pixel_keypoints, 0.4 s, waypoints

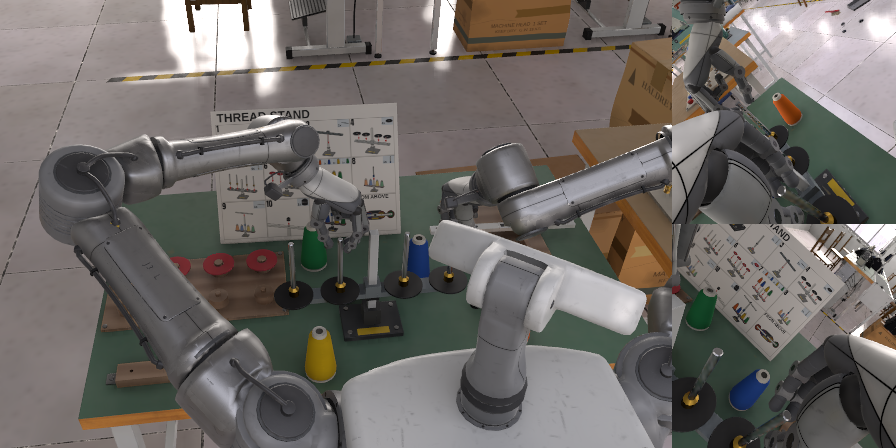R 219 17 1239, 2 78 63, -27 -60 75, 17, tips 16 34 134, 26 67 135, 6 67 135, -11 43 71. L 4 33 1222, -1 77 63, -100 -2 2, 17, tips 16 -34 134, 26 -67 135, 6 -68 135, -11 -43 71. Base. Camera 1028, -1 -77 -64

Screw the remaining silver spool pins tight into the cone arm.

R626433500626517506612506496t500500500i500500500m500500499r500500500 L502446498492532492511520506t500500500i500500500m500500500r500500500 B500500500
